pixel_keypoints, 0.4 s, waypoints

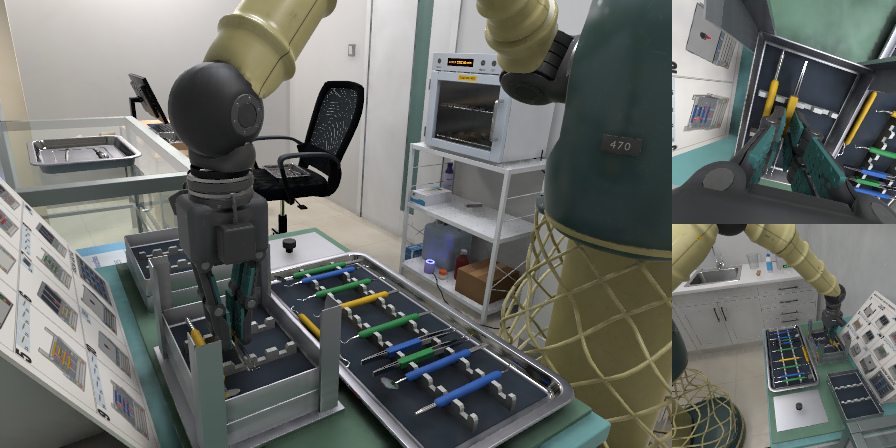R -120 110 510, -3 94 35, 85 -15 50, 9. Camera 375, 3 -94 -35

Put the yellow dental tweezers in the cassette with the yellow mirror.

R387517513382669514403660509
